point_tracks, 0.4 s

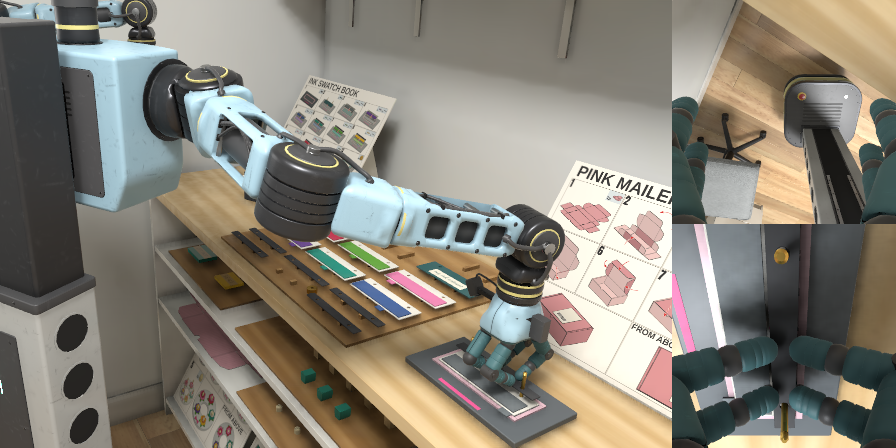R 235 220 886, -5 93 36, 85 -15 51, 6, tips 19 -11 109, 19 11 109, -19 11 109, -19 -11 109. L -430 -251 1432, -4 93 36, 89 20 -42, 112, tips 19 66 131, 19 -66 131, -19 -66 131, -19 66 131. Base. Camera 538, 4 -93 -36
0: (515.5, 304.1, 0.843)
1: (495.7, 382.1, 0.880)
2: (508.9, 377.0, 0.893)
3: (0.019, -0.011, 0.109)
4: (0.019, 0.011, 0.109)
5: (-0.019, 0.011, 0.109)
6: (-0.019, -0.011, 0.109)
10: (141.9, 58.1, 1.389)
11: (168.3, 116.1, 1.405)
12: (124.1, 108.8, 1.460)
13: (0.019, 0.066, 0.131)
14: (0.019, -0.066, 0.131)
15: (-0.019, -0.066, 0.131)
16: (-0.019, 0.066, 0.131)
base: (0.000, 0.000, 0.000)

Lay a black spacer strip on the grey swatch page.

0: (514.7, 307.8, 0.845)
1: (496.7, 384.8, 0.884)
2: (506.9, 380.8, 0.894)
3: (0.019, -0.009, 0.107)
4: (0.019, 0.007, 0.106)
5: (-0.019, 0.006, 0.106)
6: (-0.019, -0.007, 0.106)
10: (141.7, 58.1, 1.389)
11: (168.1, 116.0, 1.404)
12: (123.9, 108.8, 1.459)
